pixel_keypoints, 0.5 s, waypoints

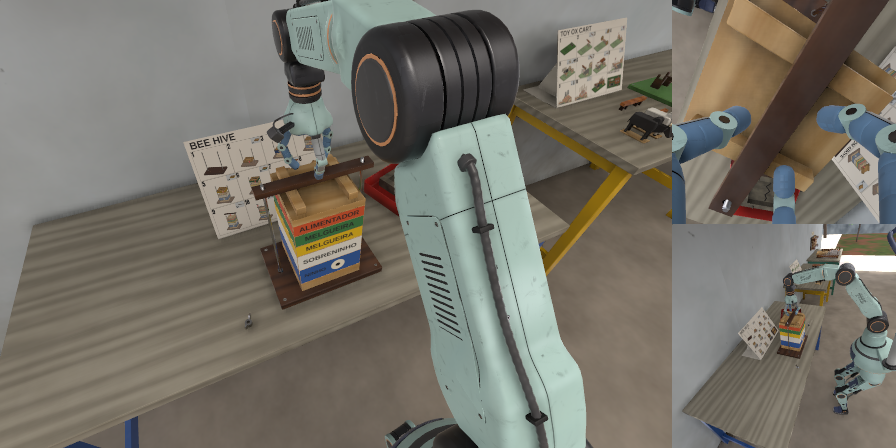R -52 -130 702, 3 69 72, -41 -65 64, 56, tips 0 -36 146, 31 18 147, -31 18 146. Base. Camera 1521, 0 -68 -74

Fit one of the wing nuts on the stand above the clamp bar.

R431367377452462398433435390t500500500i500500499m500500500 B500500500
